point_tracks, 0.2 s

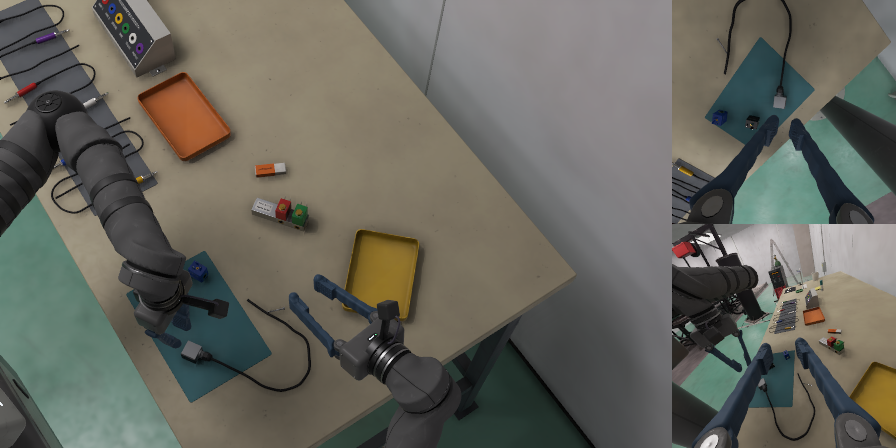R -41 112 1403, -69 -52 51, 73 -50 46, 36. L -269 180 1498, -2 47 88, -42 80 -44, 18. Camera 2399, 3 -47 -88
0: (362.2, 338.3, 1.341)
1: (295.4, 303.7, 1.390)
2: (321.9, 284.3, 1.416)
10: (164.6, 302.1, 1.392)
11: (169.5, 339.7, 1.490)
12: (180.7, 320.7, 1.506)

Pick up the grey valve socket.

0: (362.2, 338.3, 1.342)
1: (295.4, 303.7, 1.390)
2: (322.0, 284.3, 1.416)
10: (172.0, 309.7, 1.437)
11: (171.9, 352.8, 1.529)
12: (190.1, 320.6, 1.558)
